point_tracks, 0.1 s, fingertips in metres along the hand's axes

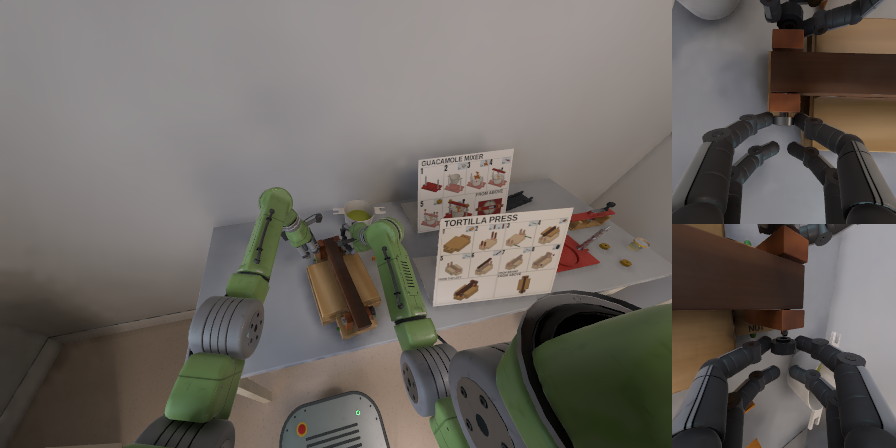R 48 51 813, -31 10 95, -28 -96 1, 23, tips 19 -20 147, 18 19 147, -18 13 146, -18 -13 145. L -87 86 786, 29 56 77, 34 70 -63, 20, tips 18 17 147, 18 -19 147, -18 -12 145, -18 12 145. Base. Camera 730, 0 -68 -74
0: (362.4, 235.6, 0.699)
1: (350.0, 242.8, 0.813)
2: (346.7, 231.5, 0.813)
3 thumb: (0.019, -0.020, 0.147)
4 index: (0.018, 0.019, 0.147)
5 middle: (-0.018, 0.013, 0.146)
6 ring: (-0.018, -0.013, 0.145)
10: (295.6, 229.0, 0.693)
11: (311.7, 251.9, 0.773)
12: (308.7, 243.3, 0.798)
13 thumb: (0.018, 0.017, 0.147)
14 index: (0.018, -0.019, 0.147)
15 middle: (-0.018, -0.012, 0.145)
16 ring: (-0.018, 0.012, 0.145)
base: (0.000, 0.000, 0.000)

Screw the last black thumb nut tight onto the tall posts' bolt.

0: (362.0, 235.8, 0.697)
1: (349.0, 241.0, 0.811)
2: (346.8, 233.6, 0.811)
3 thumb: (0.019, -0.017, 0.146)
4 index: (0.017, 0.015, 0.146)
5 middle: (-0.018, 0.014, 0.146)
6 ring: (-0.018, -0.013, 0.146)
10: (295.6, 229.0, 0.693)
11: (311.1, 250.3, 0.778)
12: (309.3, 245.0, 0.794)
13 thumb: (0.018, 0.012, 0.146)
14 index: (0.019, -0.013, 0.145)
15 middle: (-0.018, -0.014, 0.145)
16 ring: (-0.018, 0.014, 0.145)
